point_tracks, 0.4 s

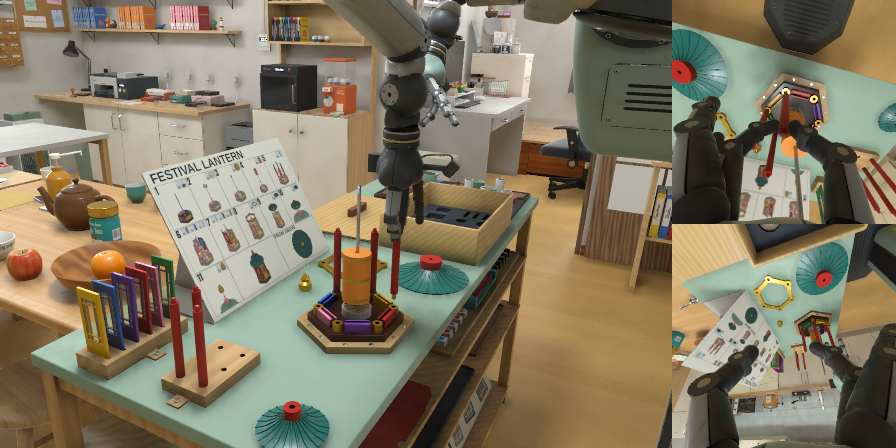R 168 -241 1241, -33 94 -7, 75 22 -63, 59, tips 0 -39 145, 23 102 130, 0 37 146, -23 102 129. L 105 10 942, 0 93 37, -34 34 -87, 7, tips 0 13 144, 23 -78 145, 0 -12 145, -23 -80 144. Base. Camera 1310, 1 -94 -33
0: (426.2, 68.2, 1.249)
1: (395.0, 115.2, 1.265)
2: (423.9, 118.6, 1.216)
3: (0.000, -0.039, 0.145)
4: (0.023, 0.102, 0.130)
5: (0.000, 0.037, 0.146)
6: (-0.023, 0.102, 0.129)
10: (399.2, 161.3, 0.898)
11: (394.2, 231.8, 0.930)
12: (398.0, 226.3, 0.954)
13: (0.000, 0.013, 0.144)
14: (0.023, -0.078, 0.145)
15: (0.000, -0.012, 0.145)
16: (-0.023, -0.080, 0.144)
base: (0.000, 0.000, 0.000)

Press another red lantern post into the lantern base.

0: (426.0, 68.0, 1.248)
1: (394.8, 115.1, 1.265)
2: (423.8, 118.5, 1.215)
6: (-0.023, 0.102, 0.130)
10: (399.7, 163.8, 0.900)
11: (394.7, 233.2, 0.935)
12: (397.5, 229.1, 0.953)
13: (0.000, -0.012, 0.129)
14: (0.023, -0.078, 0.146)
15: (0.000, 0.026, 0.120)
16: (-0.023, -0.080, 0.145)
base: (0.000, 0.000, -0.001)
